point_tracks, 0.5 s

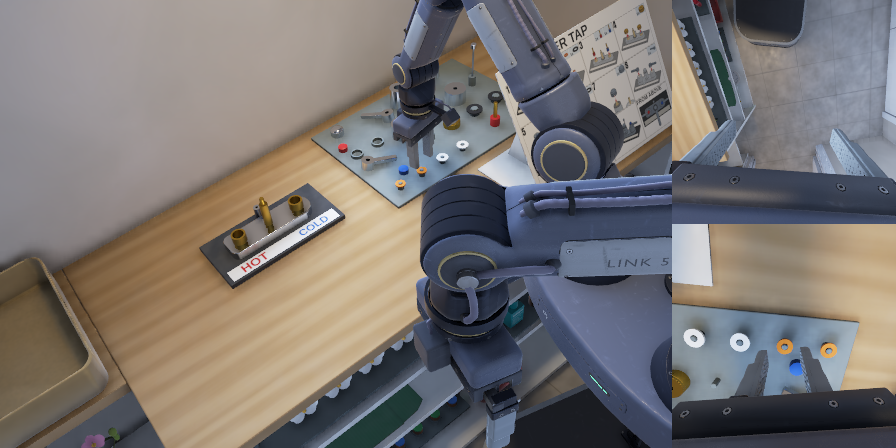R 181 -143 1392, 14 69 71, -68 59 -44, 36. L 130 161 652, 14 69 71, 35 64 -69, 110. Base. Camera 974, -14 -69 -71
0: (417.2, 109.7, 1.306)
1: (428.3, 148.3, 1.404)
2: (411.9, 162.8, 1.379)
10: (465.2, 313.1, 0.567)
11: (499.5, 441.0, 0.607)
12: (435.7, 335.4, 0.697)
base: (0.000, 0.000, 0.000)

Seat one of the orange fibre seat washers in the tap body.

0: (417.7, 120.5, 1.325)
1: (428.6, 157.9, 1.423)
2: (412.4, 172.4, 1.398)
10: (465.1, 313.1, 0.567)
11: (499.2, 441.0, 0.607)
12: (435.5, 335.4, 0.697)
base: (0.000, 0.000, 0.001)
